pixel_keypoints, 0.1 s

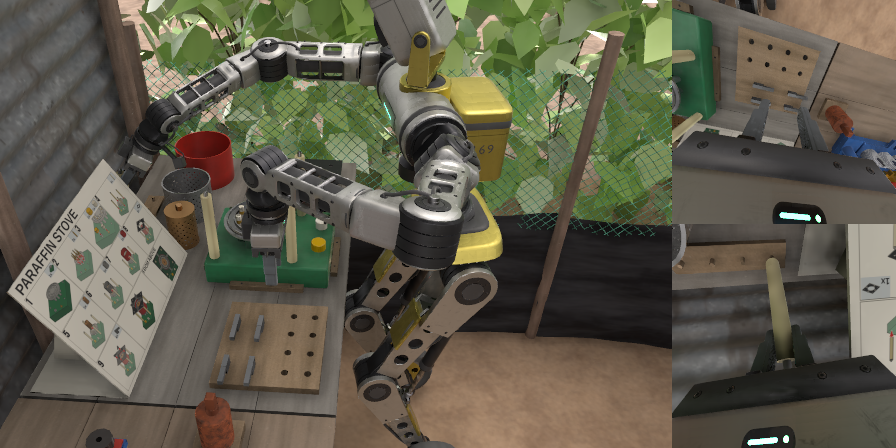R -504 -94 1441, -60 69 41, 15 60 -78, 22. L -111 80 1087, 0 79 61, -4 61 -79, 40. Base. Camera 947, 0 -80 -60

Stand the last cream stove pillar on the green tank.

R310355481286408480285420483 L433484500
